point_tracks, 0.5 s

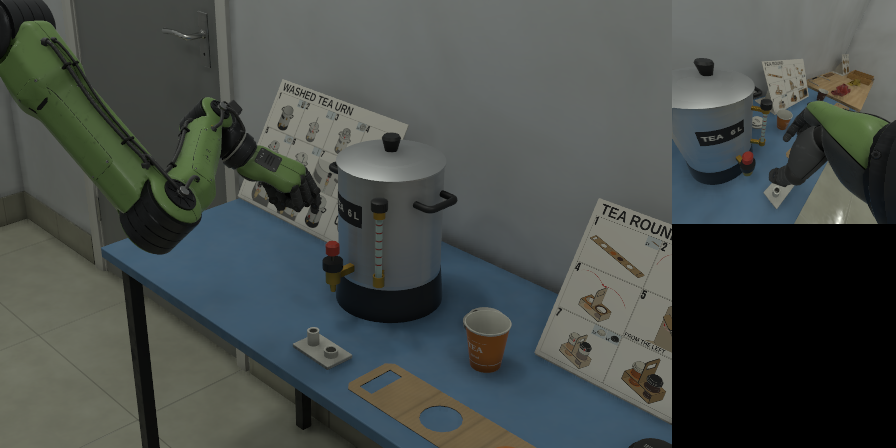R -68 -32 1764, 23 68 69, 91 9 -40, 32, tips 15 14 125, 15 79 125, 6 43 74, -10 40 66. Base. Camera 1026, -1 -90 -44
0: (277.4, 154.3, 1.681)
1: (282.9, 203.2, 1.774)
2: (309.6, 205.8, 1.754)
3: (0.015, 0.014, 0.125)
4: (0.015, 0.079, 0.125)
5: (0.006, 0.043, 0.074)
6: (-0.010, 0.040, 0.066)
base: (0.000, 0.000, 0.000)

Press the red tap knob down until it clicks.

done
